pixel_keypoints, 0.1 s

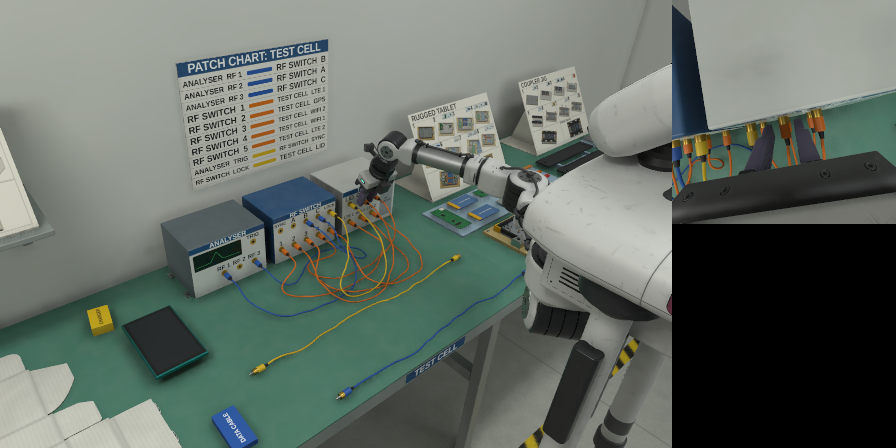R 87 -72 1555, -28 59 75, 78 -32 54, 28. Base. Camera 1666, 2 -85 -52

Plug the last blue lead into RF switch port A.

R544419495522464493537456496 B500500500
